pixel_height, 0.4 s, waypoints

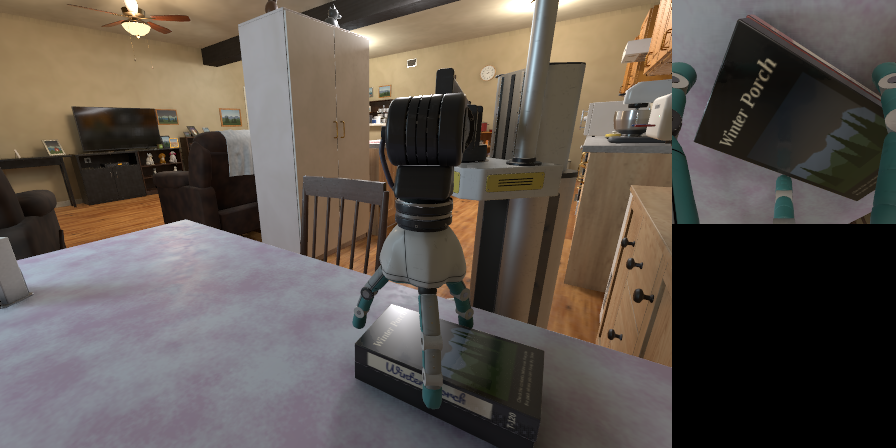R 92 251 321, 0 100 -1, 83 -1 -56, 142, tips 0 -82 147, 71 41 147, -71 41 147. Camera 302, -1 29 96, 100 3 0

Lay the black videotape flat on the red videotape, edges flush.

R420274138t500500500i500500500m501500500
